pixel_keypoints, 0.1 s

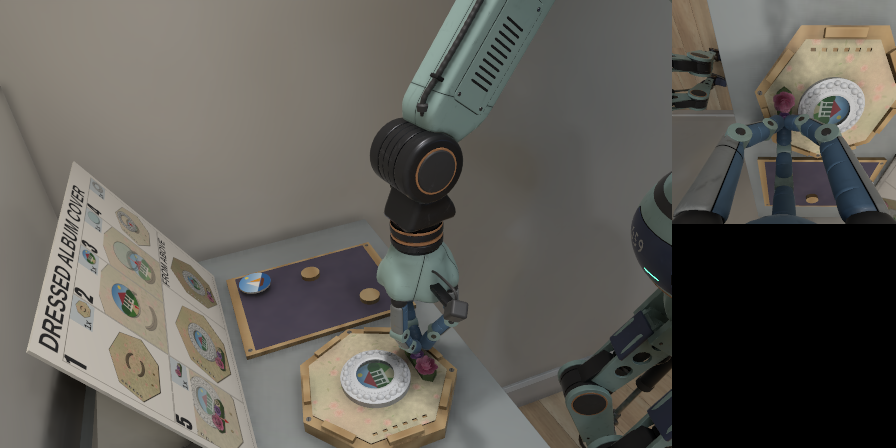R 106 147 667, 10 85 51, -98 -2 21, 0, tips 0 -8 148, 8 4 147, -6 4 148. Base. Camera 539, -9 -85 -51

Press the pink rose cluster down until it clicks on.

R579563506587675507575675505t500505497i494497497m506497496 B500500500
